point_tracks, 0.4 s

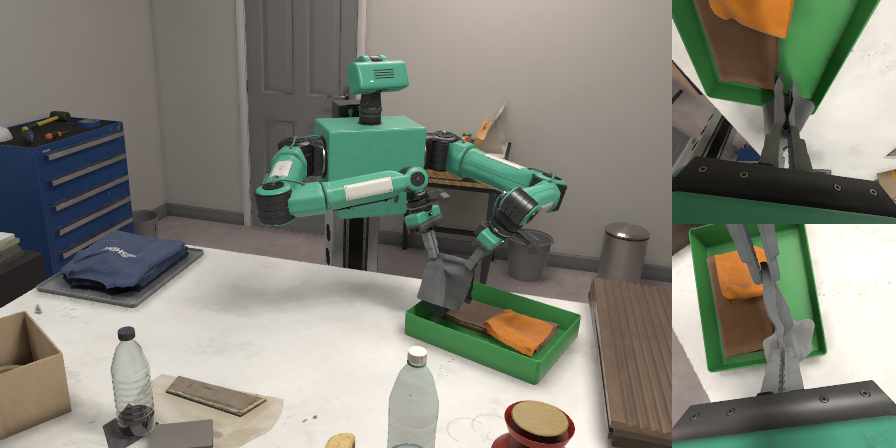R 264 79 1694, 29 95 10, -62 27 -74, 3. L 355 101 1632, -41 69 59, -62 27 -74, 11. Base. Camera 1687, 2 -94 -35
0: (420.4, 209.9, 1.682)
1: (434.8, 250.9, 1.703)
2: (430.4, 253.5, 1.685)
10: (497.4, 230.3, 1.561)
11: (468.6, 263.7, 1.620)
12: (474.0, 259.9, 1.644)
base: (0.000, 0.000, 0.000)

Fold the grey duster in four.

0: (427.0, 214.4, 1.673)
1: (441.0, 255.7, 1.692)
2: (437.3, 258.0, 1.678)
10: (505.2, 235.4, 1.550)
11: (476.3, 268.5, 1.612)
12: (480.7, 265.3, 1.631)
